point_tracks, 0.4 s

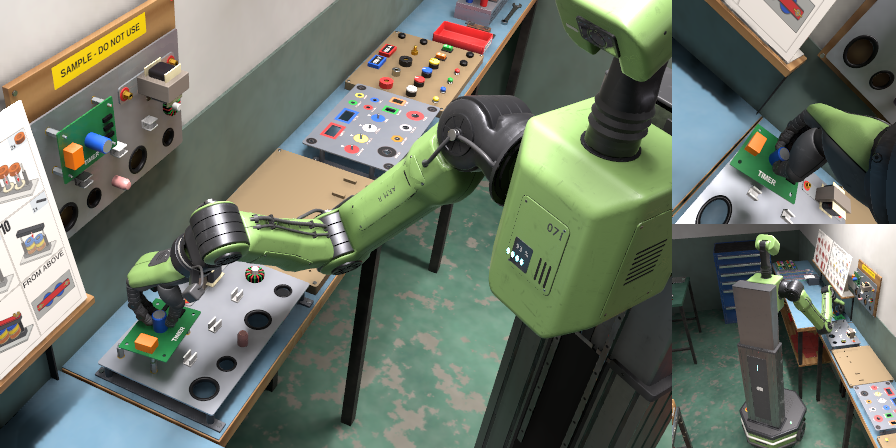R -265 139 1212, -4 74 68, -95 -24 21, 14, tips 15 30 124, 24 60 125, 6 58 125, -10 43 56. Base. Camera 1011, 8 -77 -63
0: (149.0, 259.3, 1.131)
1: (168.6, 318.8, 1.208)
2: (148.2, 312.8, 1.215)
3: (0.015, 0.030, 0.124)
4: (0.024, 0.060, 0.125)
5: (0.006, 0.058, 0.125)
6: (-0.010, 0.043, 0.056)
base: (0.000, 0.000, 0.000)

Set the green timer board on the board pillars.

0: (140.9, 260.8, 1.175)
1: (156.1, 316.6, 1.255)
2: (145.3, 312.1, 1.261)
3: (0.016, 0.046, 0.120)
4: (0.023, 0.052, 0.122)
5: (0.006, 0.052, 0.122)
6: (-0.010, 0.042, 0.056)
base: (0.000, 0.000, 0.001)
